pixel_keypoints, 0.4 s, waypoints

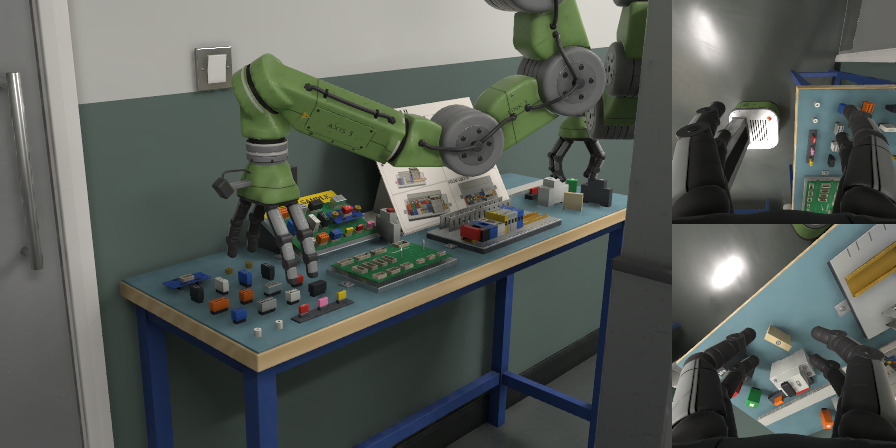R 598 -124 1918, 0 96 29, -99 4 -13, 61, tips 18 -39 147, 18 39 147, -18 39 147, -18 -39 146. L -97 52 1138, 1 96 29, -66 -22 72, 126, tips 18 74 147, 18 -74 147, -18 -74 147, -18 74 147. Base. Camera 545, -1 -96 -29

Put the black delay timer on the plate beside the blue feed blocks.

R754350521768422508733417534t500500500i500500500m500500500r500500500 L432433501406533500465569500 B500500500
